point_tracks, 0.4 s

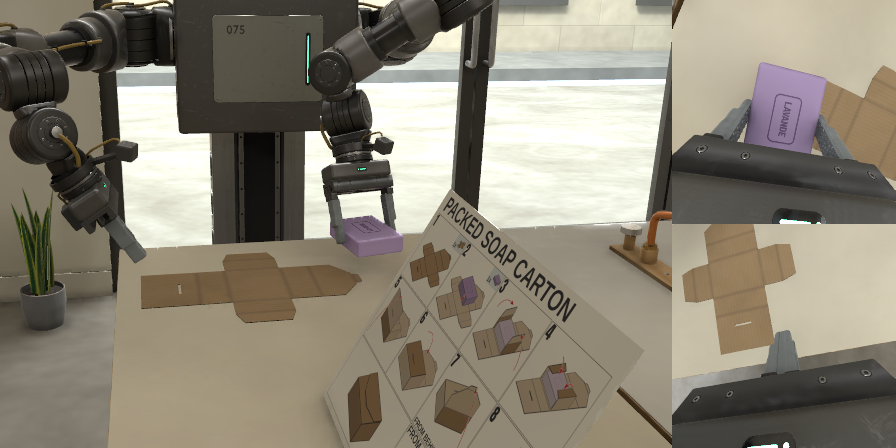R -290 41 1244, 51 77 39, 22 32 -92, 0. L 51 16 1452, 15 98 -9, -92 11 -39, 84. Base. Camera 550, 2 -95 -32
0: (83.3, 186.4, 1.197)
1: (135.0, 248.7, 1.253)
2: (135.1, 253.5, 1.234)
10: (353.8, 163.2, 1.463)
11: (337.0, 235.9, 1.432)
12: (392.2, 229.0, 1.472)
base: (0.000, 0.000, 0.000)

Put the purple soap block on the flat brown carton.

0: (83.1, 186.4, 1.197)
1: (134.9, 248.8, 1.253)
2: (134.9, 253.6, 1.235)
10: (299.9, 166.4, 1.430)
11: (283.3, 239.8, 1.403)
12: (333.0, 235.3, 1.430)
